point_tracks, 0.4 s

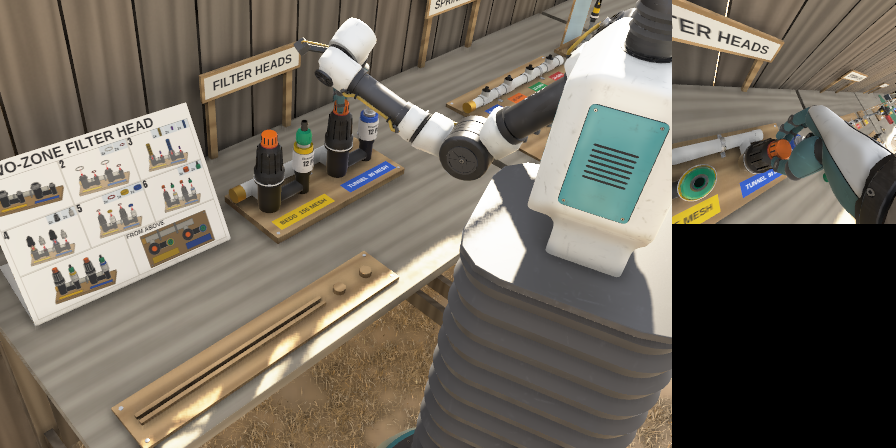R 10 -274 1521, -6 76 64, 3 -64 76, 29, tips 14 24 125, 24 67 126, 6 69 126, -10 40 66, -22 39 60. Base. Camera 987, 6 -76 -65
0: (343.1, 51.7, 1.444)
1: (339.0, 106.8, 1.503)
2: (339.6, 95.7, 1.540)
3: (0.014, 0.024, 0.125)
4: (0.024, 0.067, 0.126)
5: (0.006, 0.069, 0.126)
6: (-0.010, 0.040, 0.066)
7: (-0.022, 0.039, 0.060)
base: (0.000, 0.000, 0.000)

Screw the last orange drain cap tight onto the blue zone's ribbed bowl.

0: (342.6, 51.9, 1.446)
1: (334.3, 103.4, 1.514)
2: (343.2, 99.3, 1.531)
3: (0.018, 0.051, 0.115)
4: (0.022, 0.054, 0.121)
5: (0.006, 0.053, 0.119)
6: (-0.010, 0.040, 0.062)
7: (-0.021, 0.039, 0.057)
